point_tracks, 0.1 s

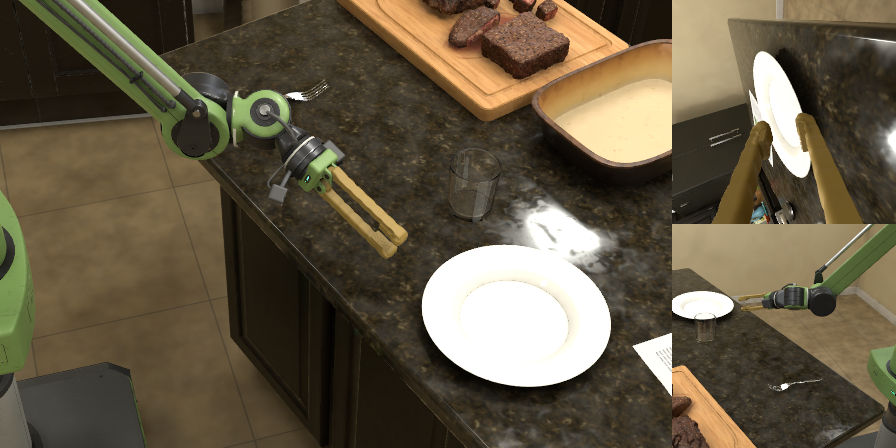R 78 24 1624, 71 69 -11, -34 48 81, 25. Camera 1223, 2 -72 -69
0: (330.2, 182.2, 1.637)
1: (395.0, 231.9, 1.605)
2: (383.3, 246.4, 1.642)

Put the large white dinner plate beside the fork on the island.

0: (330.2, 185.6, 1.638)
1: (396.1, 233.9, 1.607)
2: (384.4, 248.7, 1.644)
